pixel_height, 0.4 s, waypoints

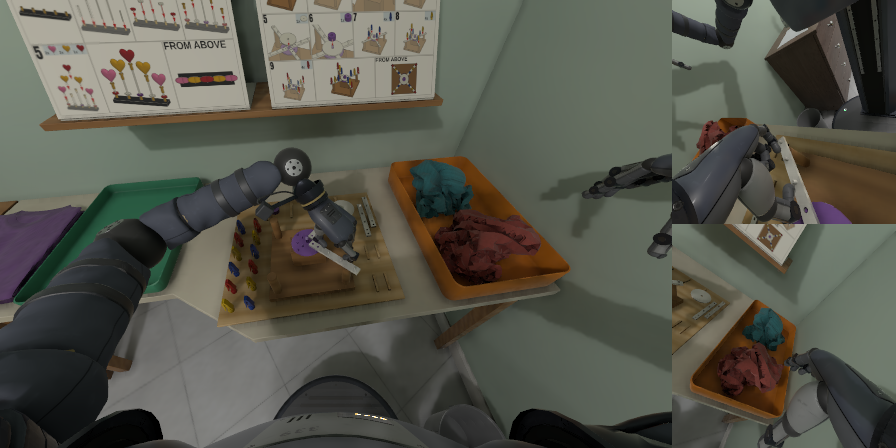R 439 252 232, 0 100 0, 0 0 100, 96, tips 15 -12 123, 21 106 124, 4 106 125, -13 107 122, -28 104 102. L -2 449 299, 4 100 1, -81 2 59, 30, tips 16 -16 107, 16 -78 107, 7 -44 72, -10 -41 64, -21 -39 57. Base. Head 0 49. Camera 570, 0 75 66, 100 0 0

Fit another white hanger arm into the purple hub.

R622217318 L341237126499449500499t500500500i499500500m500500501r500500502l500500502 B500500500
